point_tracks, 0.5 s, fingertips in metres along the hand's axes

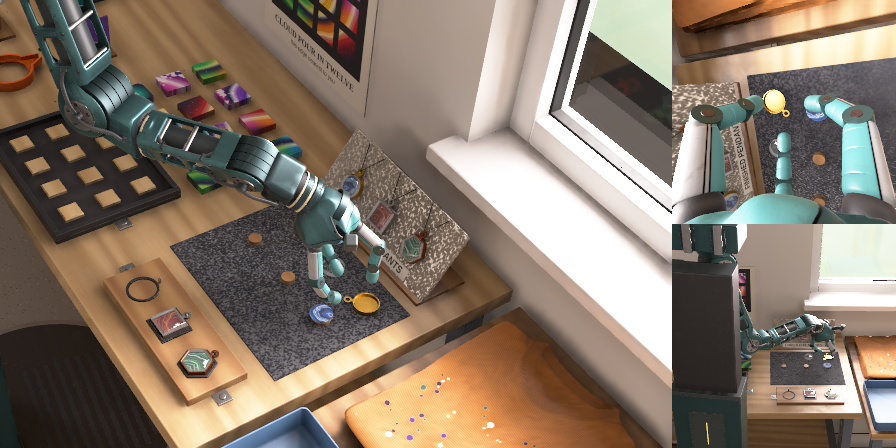R 17 83 1693, 29 78 55, -96 19 22, 56, tips 0 -36 152, 31 18 152, -32 18 152. Base. Camera 1300, 7 -72 -69
0: (323.1, 215.1, 1.627)
1: (370.5, 273.1, 1.685)
2: (322.4, 282.3, 1.701)
3 thumb: (0.000, -0.036, 0.152)
4 index: (0.031, 0.018, 0.152)
5 middle: (-0.032, 0.018, 0.152)
base: (0.000, 0.000, 0.000)

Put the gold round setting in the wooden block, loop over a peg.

0: (346.1, 217.7, 1.639)
1: (392.9, 273.2, 1.700)
2: (345.0, 284.2, 1.714)
